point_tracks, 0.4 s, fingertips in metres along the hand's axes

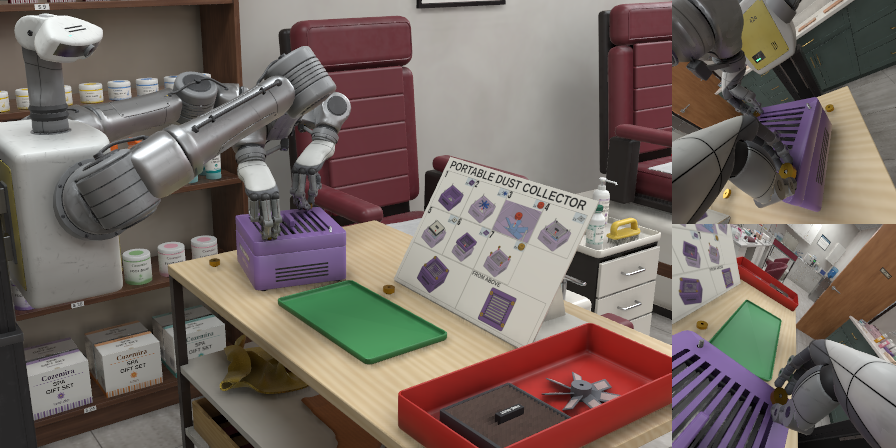R -147 13 1703, 0 95 31, 31 30 -90, 22, tips 16 32 133, 26 70 135, 6 69 135, -11 46 61. L -69 -53 1911, 2 95 30, 47 -27 84, 18, tips 16 -35 133, 25 -70 135, 6 -68 135, -11 -44 69. Base. Camera 669, -1 -95 -31
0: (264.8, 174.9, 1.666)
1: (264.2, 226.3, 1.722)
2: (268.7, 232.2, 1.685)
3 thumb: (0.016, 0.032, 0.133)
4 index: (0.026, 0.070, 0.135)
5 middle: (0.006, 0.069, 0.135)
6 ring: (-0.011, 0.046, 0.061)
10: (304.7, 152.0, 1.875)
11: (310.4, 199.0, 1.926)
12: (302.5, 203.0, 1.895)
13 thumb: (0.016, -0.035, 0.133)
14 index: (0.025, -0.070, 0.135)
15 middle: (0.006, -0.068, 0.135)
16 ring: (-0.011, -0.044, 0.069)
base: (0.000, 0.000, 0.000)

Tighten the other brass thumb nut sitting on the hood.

0: (264.6, 174.0, 1.666)
1: (256.7, 227.3, 1.711)
2: (276.9, 229.6, 1.694)
3 thumb: (0.015, 0.028, 0.134)
4 index: (0.026, 0.073, 0.135)
5 middle: (0.006, 0.073, 0.135)
6 ring: (-0.011, 0.045, 0.064)
10: (305.0, 151.8, 1.872)
11: (311.0, 200.4, 1.911)
12: (301.4, 201.1, 1.907)
13 thumb: (0.017, -0.044, 0.131)
14 index: (0.024, -0.063, 0.133)
15 middle: (0.006, -0.063, 0.133)
16 ring: (-0.011, -0.044, 0.064)
